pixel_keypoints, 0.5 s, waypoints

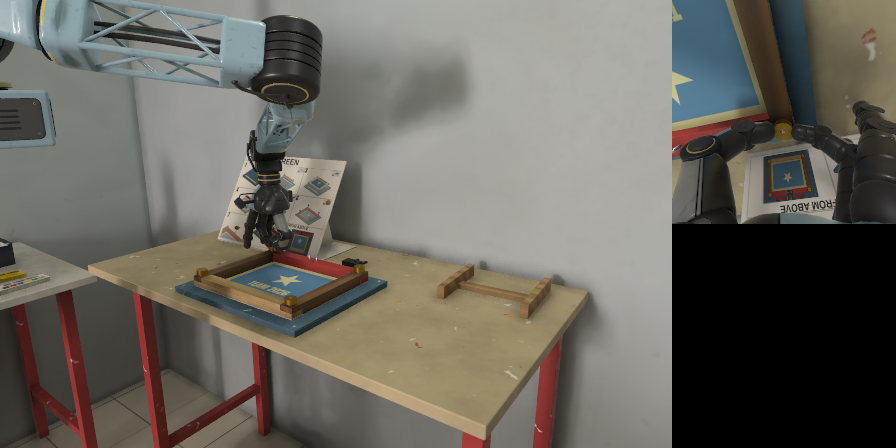R -171 65 1320, 2 97 24, -58 -18 79, 18, tips 0 -23 157, 30 98 175, 0 19 159, -30 94 176. Camera 433, -2 -97 -25

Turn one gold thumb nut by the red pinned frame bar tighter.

R434470500441537498432532502t500499500i500500500m500501500r500500500
